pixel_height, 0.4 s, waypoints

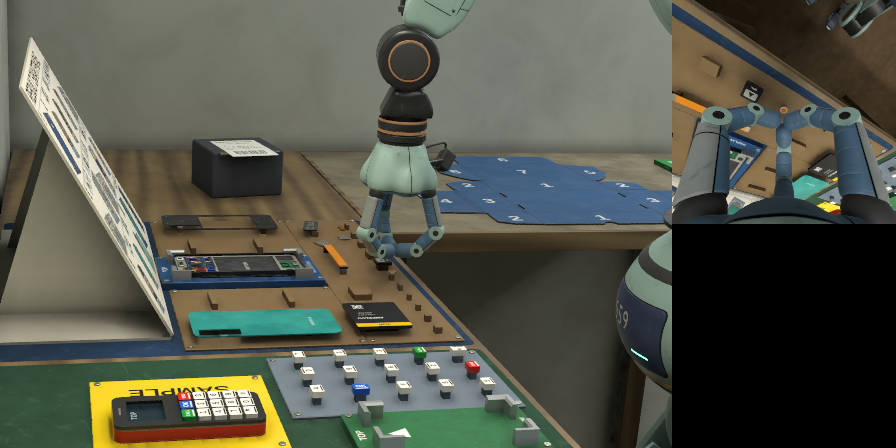R 94 405 1340, 0 100 1, 27 1 -96, 4, tips 0 -12 130, 8 4 129, -8 4 129. Base. Camera 435, 1 26 96, 100 -6 0

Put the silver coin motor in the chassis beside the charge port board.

R391258028499500501509t500498503i505503504m495503504
